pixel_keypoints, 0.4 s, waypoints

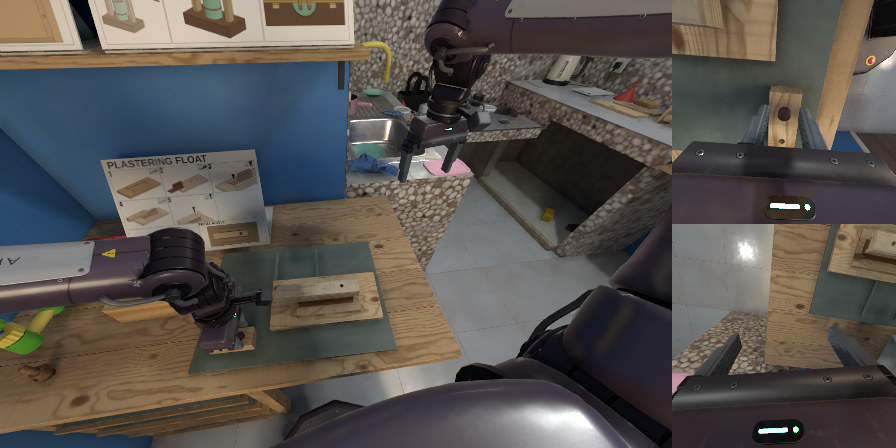R 207 -122 519, 0 70 71, -94 24 -24, 110. L -216 246 500, 0 70 71, 10 71 -70, 36. Base. Camera 586, 0 -70 -71

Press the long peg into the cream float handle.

R605340499610413499563428499 L384628498403670524404655473 B500500500
